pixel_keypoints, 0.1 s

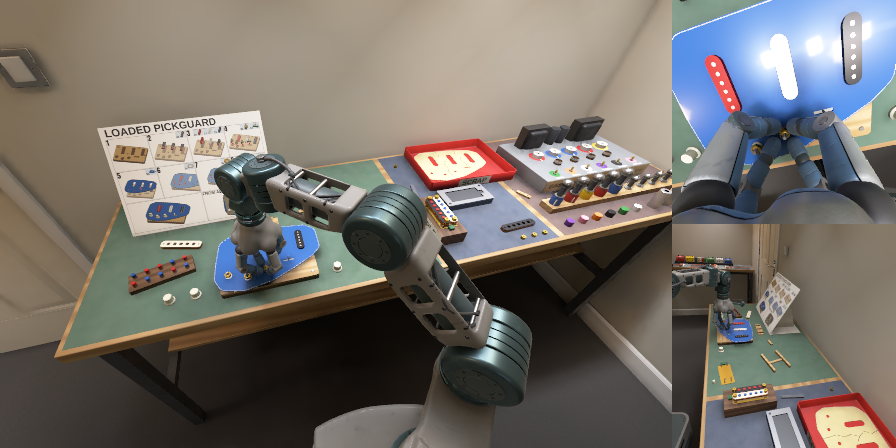R -175 101 718, 0 72 70, 71 49 -50, 19, tips 0 -19 157, 18 0 157, 0 19 157, -19 0 157. Base. Head -3 44. Camera 614, 0 -72 -69

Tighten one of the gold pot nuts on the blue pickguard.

R420511505423553506434569501t500499501i502500501m500501500r499500500 E500500
